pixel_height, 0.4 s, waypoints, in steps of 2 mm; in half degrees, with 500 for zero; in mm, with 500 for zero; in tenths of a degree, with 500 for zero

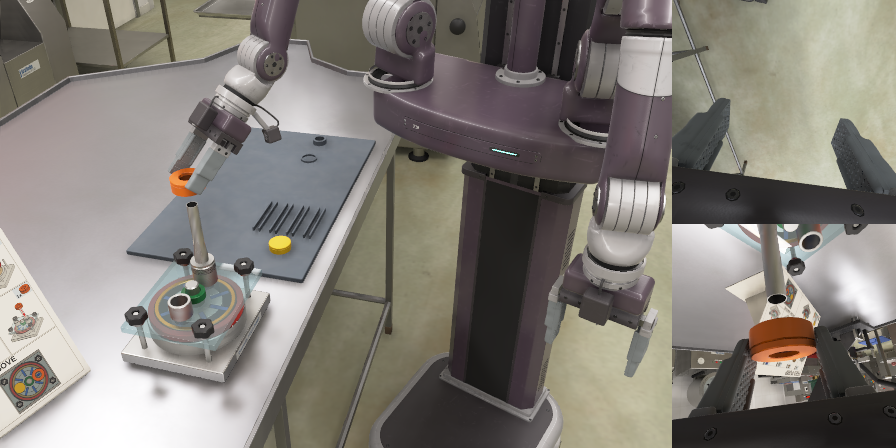R -256 531 924, -57 70 -42, 59 0 -81, 55. L 314 637 631, 0 100 0, 80 0 -60, 94. Base. Camera 1630, -2 56 83, 100 3 0

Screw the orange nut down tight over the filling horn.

R190194532500500500490 L590347496
